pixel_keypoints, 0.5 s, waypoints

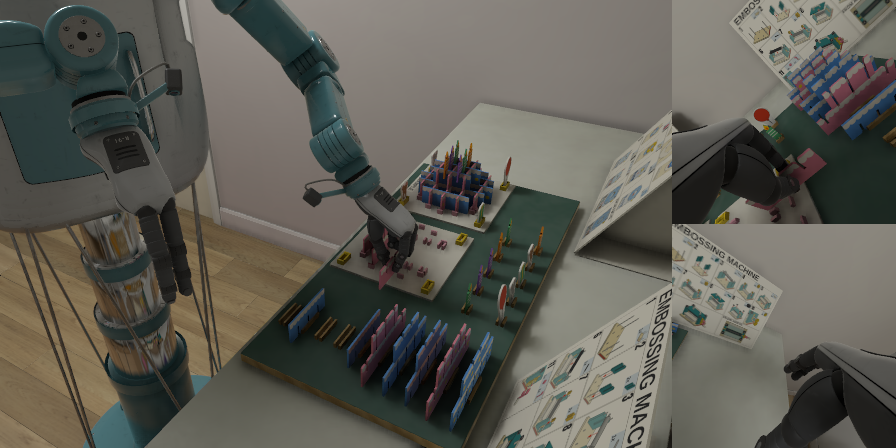R -184 34 634, 3 82 57, 48 49 -73, 96, tips 15 -12 123, 21 106 124, 4 106 125. L 95 68 1016, 5 83 55, -88 -23 42, 0, tips 15 -40 124, 16 -54 125, 7 -44 64. Base. Camera 710, -3 -82 -56

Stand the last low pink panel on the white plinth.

R303396500 L593439558585525554599529553t501494498i501507497m500499498 B500500500
